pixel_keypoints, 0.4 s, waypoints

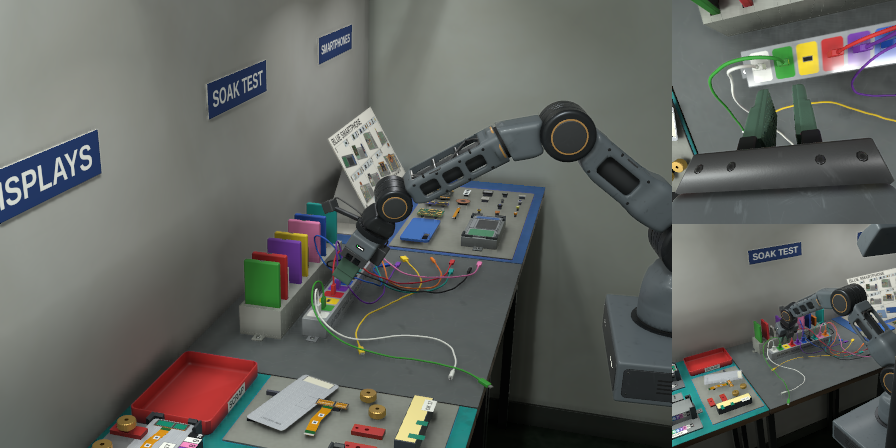R 19 96 1745, -48 76 43, 30 -32 90, 20. Base. Camera 802, 0 -94 -34

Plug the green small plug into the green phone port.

R539448486 B500500500
